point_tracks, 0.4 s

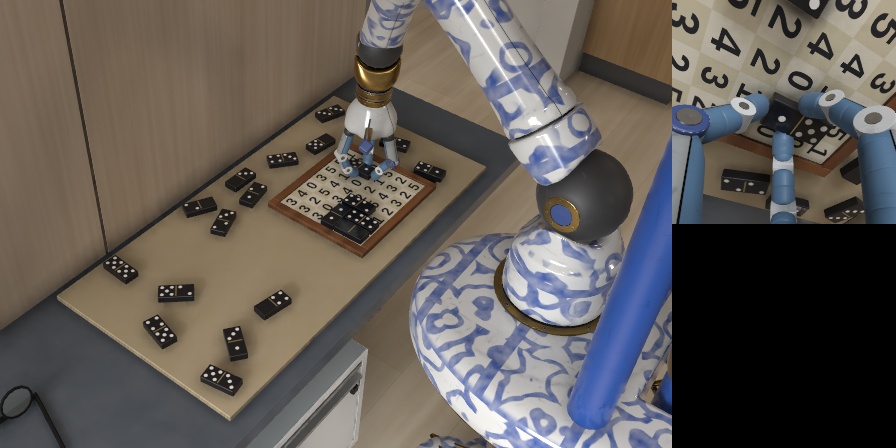R 53 -100 1531, -6 72 69, -79 -46 41, 27, tips 0 -21 146, 19 10 146, -19 10 147. Base. Camera 995, 5 -73 -68
0: (370.9, 111.1, 1.448)
1: (375.5, 172.0, 1.521)
2: (354.2, 160.5, 1.540)
3: (0.000, -0.021, 0.146)
4: (0.019, 0.010, 0.146)
5: (-0.019, 0.010, 0.147)
base: (0.000, 0.000, 0.000)

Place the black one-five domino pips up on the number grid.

0: (370.5, 111.8, 1.449)
1: (375.2, 172.6, 1.522)
2: (353.7, 161.1, 1.541)
3: (0.000, -0.023, 0.146)
4: (0.020, 0.011, 0.146)
5: (-0.020, 0.010, 0.147)
